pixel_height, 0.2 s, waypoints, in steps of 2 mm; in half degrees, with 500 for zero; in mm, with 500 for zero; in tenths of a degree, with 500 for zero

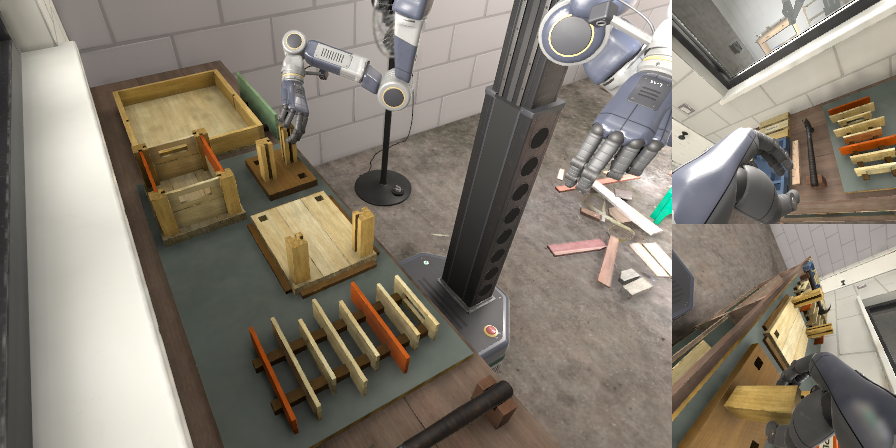R -143 639 1055, -42 88 -22, 45 0 -89, 41, tips 15 19 124, 24 74 126, 7 75 125, -10 40 66, -21 39 60. L 331 355 472, -12 99 -1, 65 8 76, 24, tips 15 -27 124, 24 -66 125, 7 -66 125, -10 -40 66, -22 -39 60. Base. Camera 1550, -1 68 73, 100 1 0

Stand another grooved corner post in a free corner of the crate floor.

R287134453500500500493t500503500i500494500m500495500r500500499l500500500 L583174597500500500501t500500500i500500500m500500500r499500500l500500499
